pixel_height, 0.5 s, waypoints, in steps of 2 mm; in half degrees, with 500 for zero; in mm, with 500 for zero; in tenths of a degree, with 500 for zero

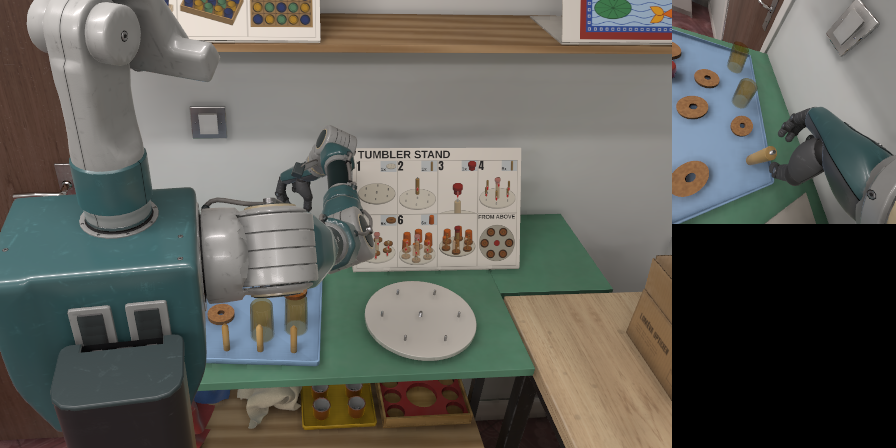R -67 809 1244, 1 100 -2, -78 2 62, 42, tips 15 18 124, 23 75 125, 6 75 125, -10 40 66, -21 39 59. Base. Camera 1867, 2 56 83, 100 -4 0

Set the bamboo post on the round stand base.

R295224506500500500499t500499500i500500500m501500499r500500500l500500499 B500500500
